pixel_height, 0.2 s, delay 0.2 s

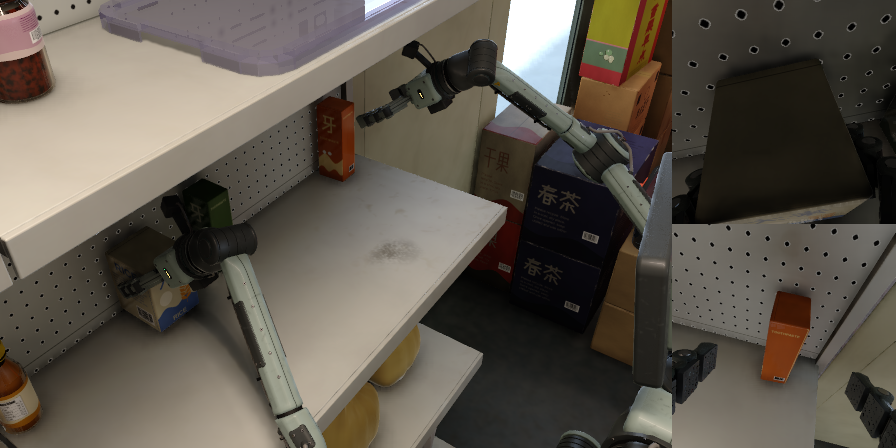R 65 586 1148, -70 56 45, 54 0 84, 116. L -313 684 790, -64 60 47, 59 0 81, 85. Camera 766, -1 60 80, 100 2 0

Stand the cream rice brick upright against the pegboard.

R376108180500500500499 L151277072500500500531
